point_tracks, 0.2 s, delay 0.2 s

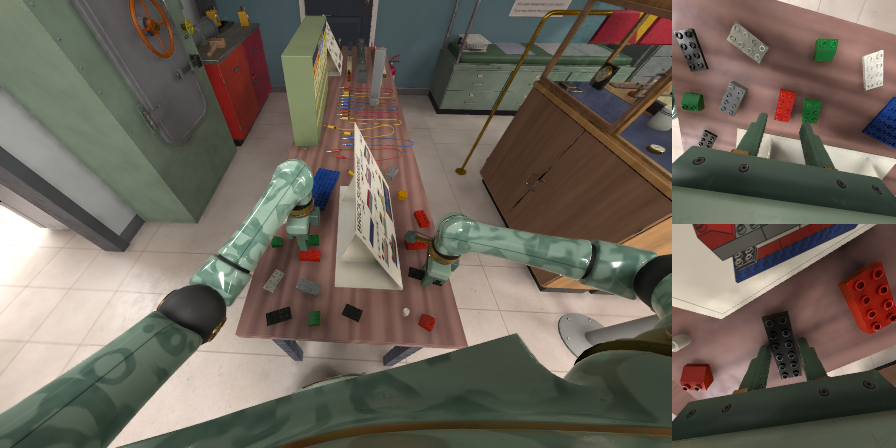R 262 148 649, 0 62 79, 32 -75 58, 39. L -85 39 616, 0 62 78, 6 -78 62, 46. Base. Camera 614, 0 -62 -79
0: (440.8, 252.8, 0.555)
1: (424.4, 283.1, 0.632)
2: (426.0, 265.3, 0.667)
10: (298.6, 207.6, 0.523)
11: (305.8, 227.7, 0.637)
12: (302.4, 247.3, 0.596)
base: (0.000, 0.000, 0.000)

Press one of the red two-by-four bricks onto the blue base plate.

0: (441.9, 251.7, 0.549)
1: (425.7, 276.2, 0.638)
2: (426.3, 270.1, 0.650)
10: (298.7, 207.7, 0.523)
11: (305.9, 227.7, 0.637)
12: (302.5, 247.3, 0.596)
base: (0.000, 0.000, 0.001)
